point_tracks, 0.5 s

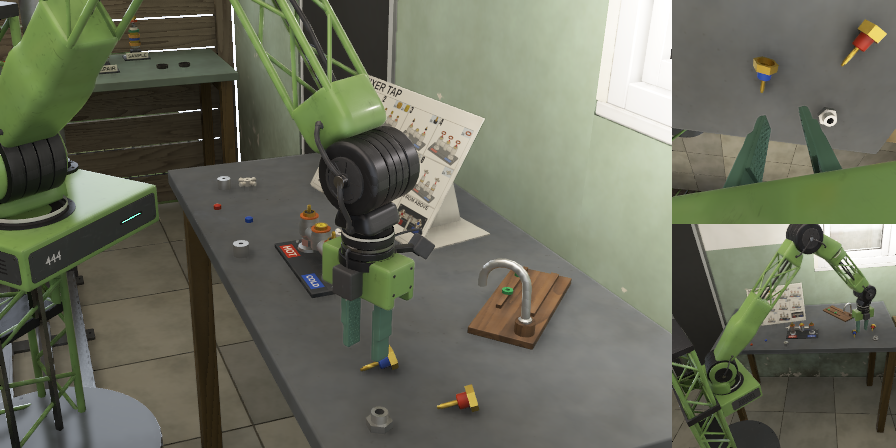R 37 159 1030, 0 92 40, 71 29 -65, 38. Base. Camera 616, 0 -92 -40
0: (366.4, 264.1, 0.982)
1: (348.0, 340.4, 1.049)
2: (381.5, 358.3, 1.012)
base: (0.000, 0.000, 0.000)

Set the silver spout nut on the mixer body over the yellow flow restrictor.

0: (379.4, 301.4, 0.922)
1: (358.2, 381.1, 0.987)
2: (396.7, 399.7, 0.952)
